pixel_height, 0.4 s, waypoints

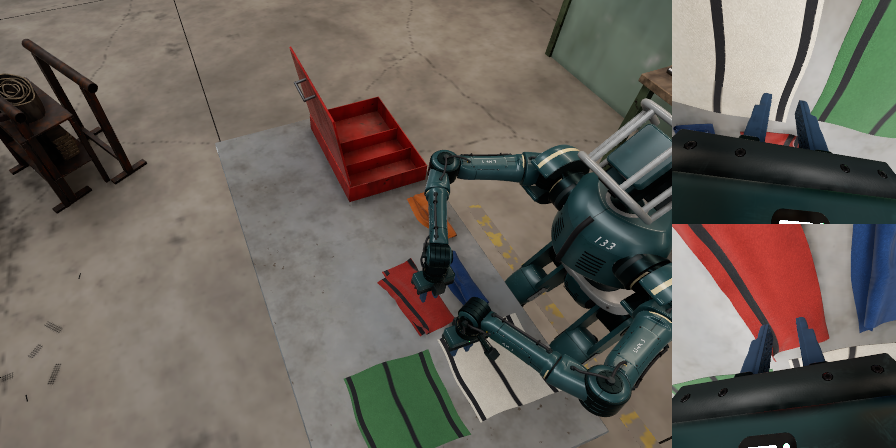R 241 1243 713, 0 100 1, 94 0 34, 30. L 305 1242 544, 0 100 1, -94 0 -33, 30. Base. Camera 1319, -2 78 62, 100 3 0

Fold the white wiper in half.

R428294076500499500500 L458348077500500500500 B500528500
